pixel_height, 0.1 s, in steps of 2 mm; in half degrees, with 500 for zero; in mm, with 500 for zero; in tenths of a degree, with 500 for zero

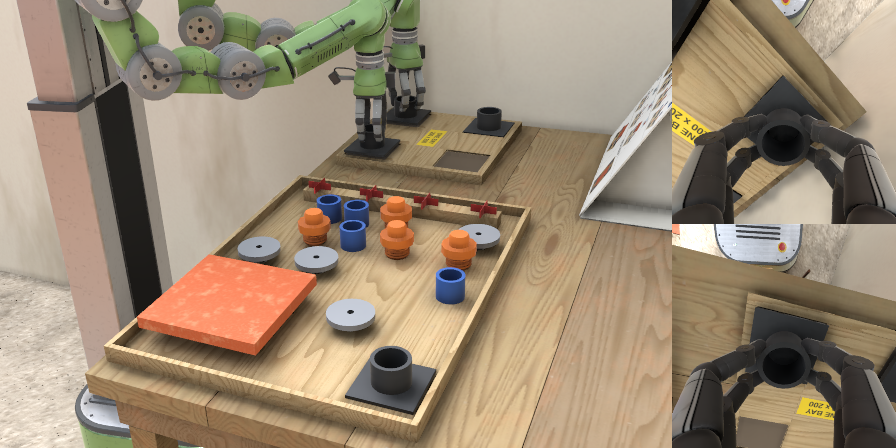R 48 653 1703, 0 100 -1, 17 0 98, 37, tips 19 -26 146, 18 26 146, -18 26 146, -18 -26 146. L 134 654 1890, 0 100 0, -31 0 95, 35, tips 19 24 146, 18 -26 146, -18 -27 146, -18 26 146. Base. Camera 1515, -2 46 89, 100 5 0

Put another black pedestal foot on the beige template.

R371133429500500500485t500522492i502468487m502469487r502531487 L404103429500500500485t499479492i501533485m501533487r501469488 B500500500
